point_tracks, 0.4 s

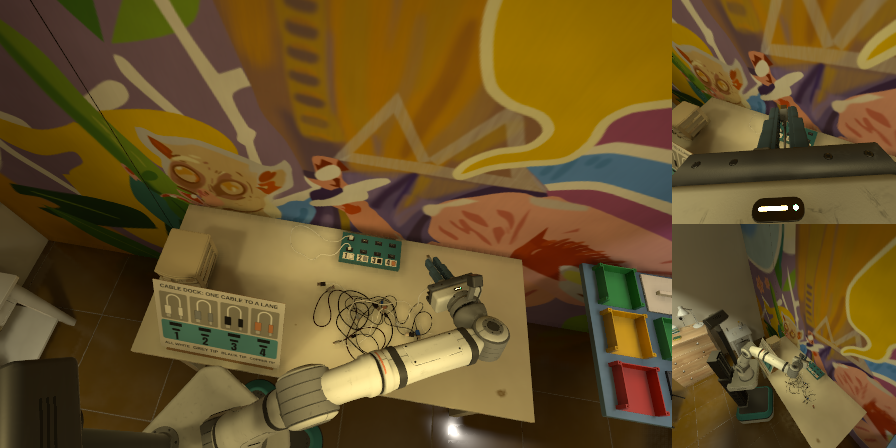R 234 97 962, -30 -59 75, 95 -24 20, 10. Base. Camera 2194, 6 -48 -87
0: (458.6, 299.5, 0.872)
1: (426.5, 264.6, 0.959)
2: (437.6, 261.4, 0.965)
base: (0.000, 0.000, 0.000)

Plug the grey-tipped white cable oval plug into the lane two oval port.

0: (461.0, 296.7, 0.855)
1: (431.0, 260.2, 0.942)
2: (438.7, 258.2, 0.946)
